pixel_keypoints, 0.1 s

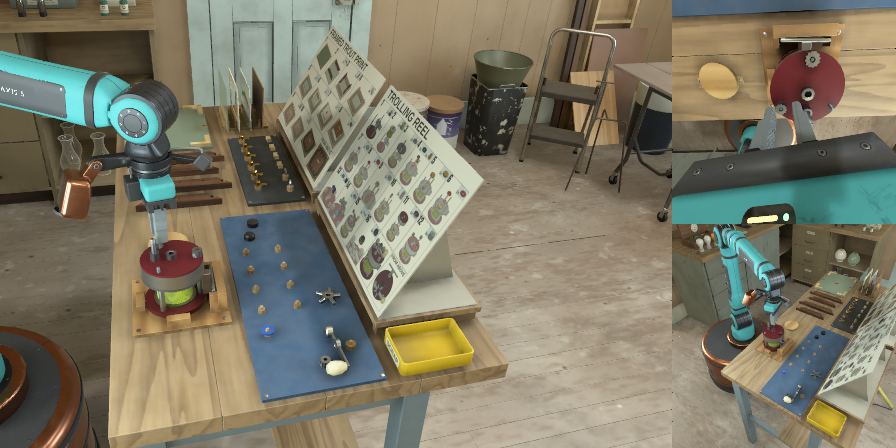R -311 12 1070, -6 84 54, 46 51 -73, 24. Camera 742, 6 -84 -54

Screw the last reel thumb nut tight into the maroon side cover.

R337424476335508475352526479
